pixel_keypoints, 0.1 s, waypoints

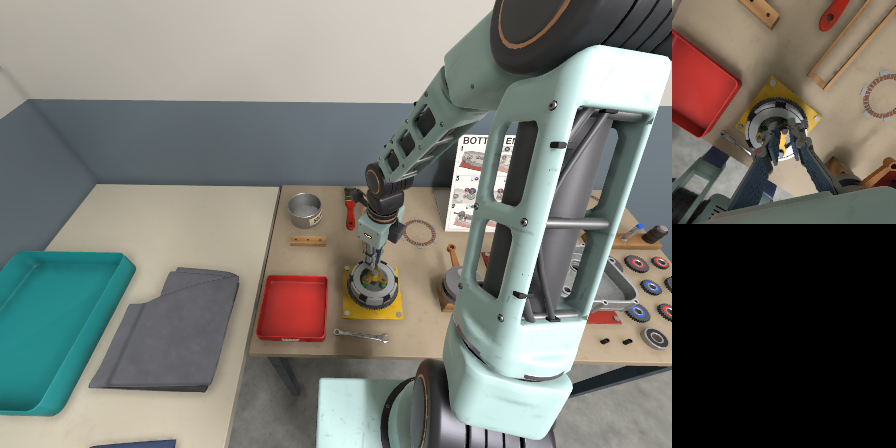R 94 91 744, 0 63 78, 61 -61 50, 16. Base. Camera 753, 0 -63 -77

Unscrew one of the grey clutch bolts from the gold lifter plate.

R542508501529556504544546497 B500500500
